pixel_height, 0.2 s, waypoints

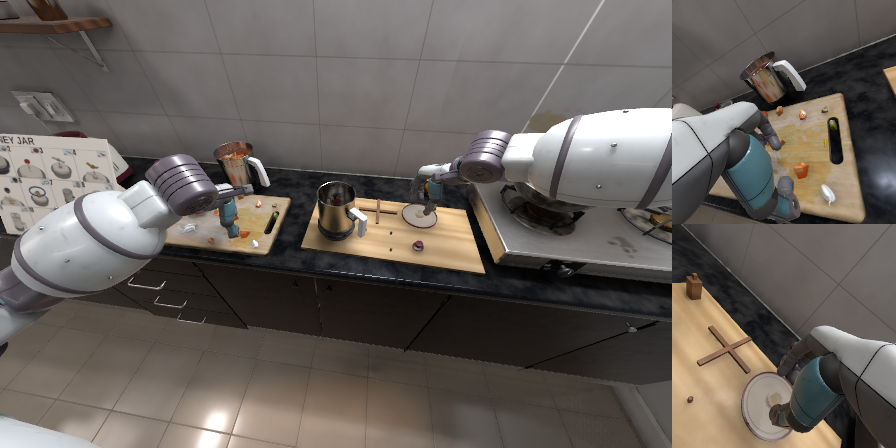R 273 470 531, 0 100 0, -18 0 98, 46, tips 21 25 153, 34 91 154, 9 91 155. L -289 466 439, 0 100 0, 35 0 -94, 28, tips 24 -25 134, 25 -92 135, 9 -54 93. Base. Head 10 47. Camera 545, 0 73 68, 100 0 0

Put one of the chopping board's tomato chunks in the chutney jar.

R422202075500500500501t500500500i500500500 L237224068500500500501t500500500i500500500m500500500 B500500500
